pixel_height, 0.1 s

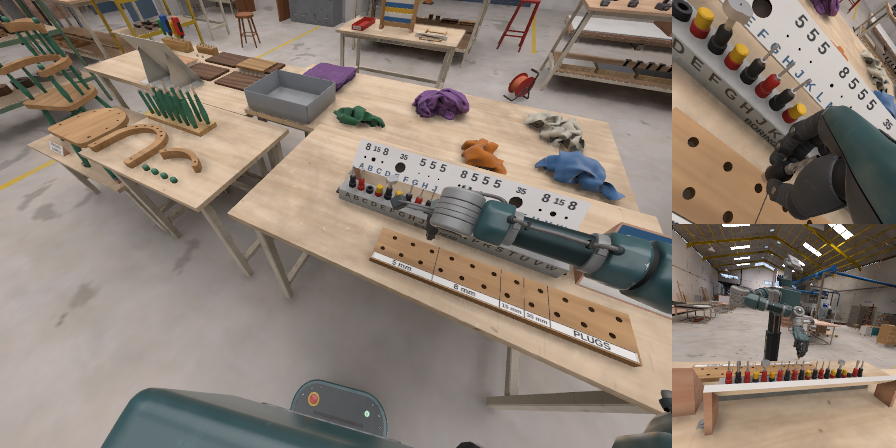R 248 502 359, 8 100 -3, 38 -1 92, 11, tips 15 34 124, 24 60 125, 6 60 125, -10 41 57, -22 41 52. Base. Camera 615, 0 79 61, 100 0 0

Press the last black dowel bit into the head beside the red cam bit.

R419214133500495500489t502520492i498489496m500491496r500500500l500501499 B500500500
